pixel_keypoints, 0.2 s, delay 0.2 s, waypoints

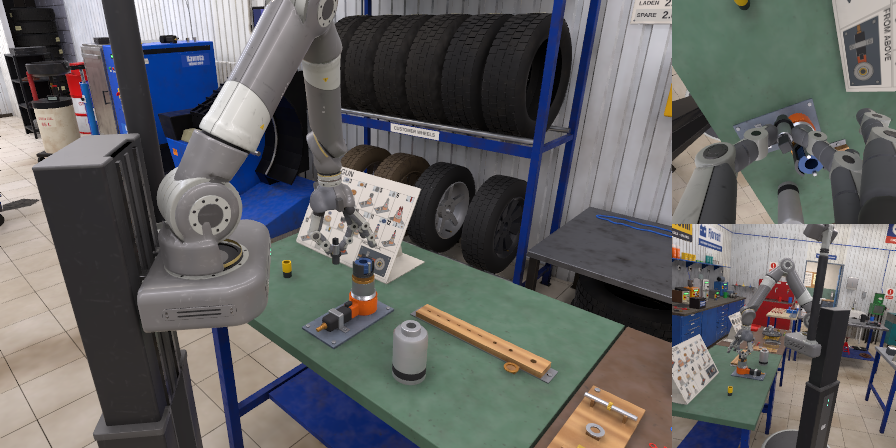R -2 55 1282, 7 90 42, 92 -22 31, 14, tips 0 -19 176, 30 98 176, 0 18 178, -30 95 176. Base. Camera 752, -2 -91 -40

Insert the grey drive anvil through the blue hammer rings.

R516447460514513463522511460t500512496i500500500m500484494r500500500 B501500500
